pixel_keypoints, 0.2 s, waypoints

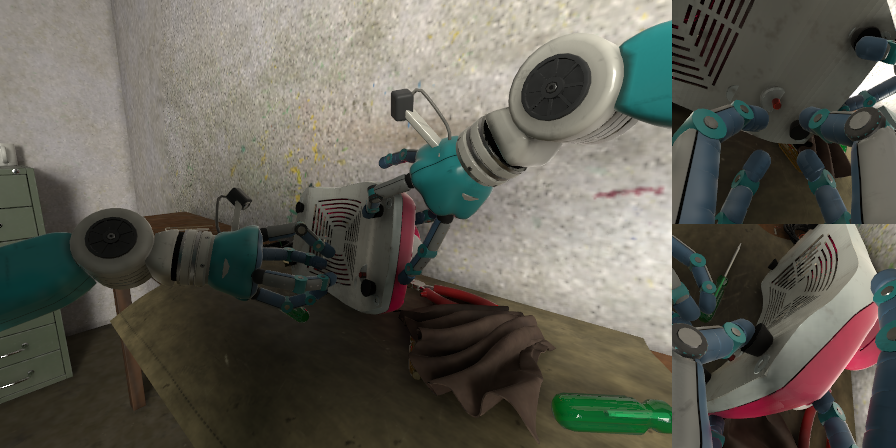R 72 -12 405, -47 38 80, 88 11 46, 55, tips 0 -34 123, 75 0 122, 0 34 123, -78 0 120. L -18 56 399, 95 14 30, 20 -96 -20, 33, tips 0 23 123, 23 0 123, 0 -23 123, -23 0 123. Head 44 12. Camera 234, 0 -98 -21

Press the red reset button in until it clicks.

R636410501537480509576489492t500520493i500500500m500472489r503500501 L381552501488546504481589497t500478499i500500505m500503505r502500505 E500500
